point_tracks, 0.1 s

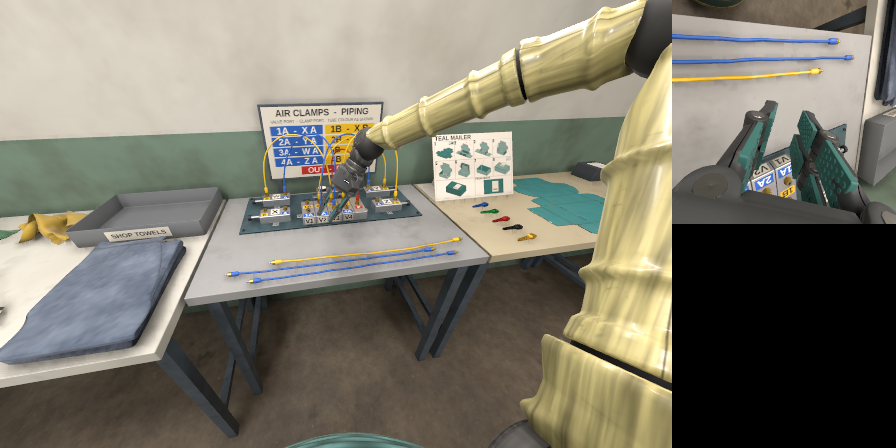R -25 -40 700, -50 77 40, -86 -51 -10, 27. Base. Head -18 34. Camera 510, 0 -82 -57
0: (347.1, 177.6, 0.652)
1: (333.5, 214.0, 0.702)
2: (320.6, 206.4, 0.698)
base: (0.000, 0.000, 0.000)
head: (-0.321, 0.601)

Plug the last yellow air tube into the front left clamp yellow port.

0: (343.2, 181.8, 0.654)
1: (327.6, 218.2, 0.695)
2: (315.5, 209.3, 0.696)
